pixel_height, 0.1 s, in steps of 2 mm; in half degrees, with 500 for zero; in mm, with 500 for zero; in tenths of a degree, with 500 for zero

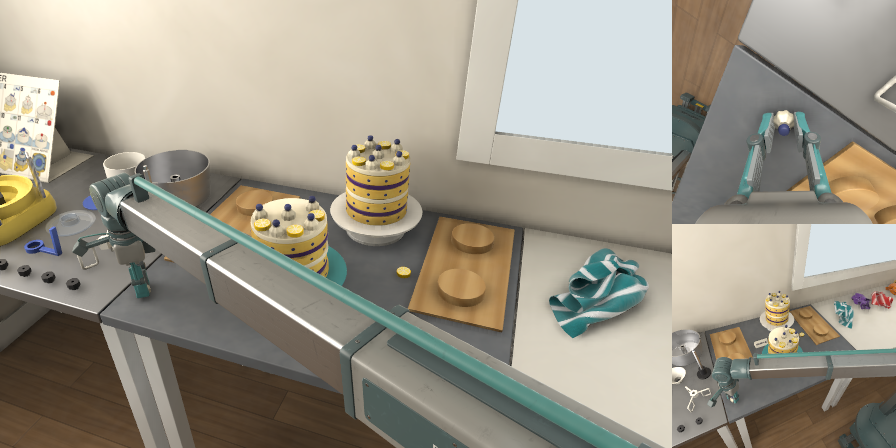R -426 724 848, 0 100 0, -29 0 96, 26. Base. Camera 1523, -1 56 83, 100 1 0

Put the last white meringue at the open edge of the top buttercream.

R140281404500500500499 B500500500
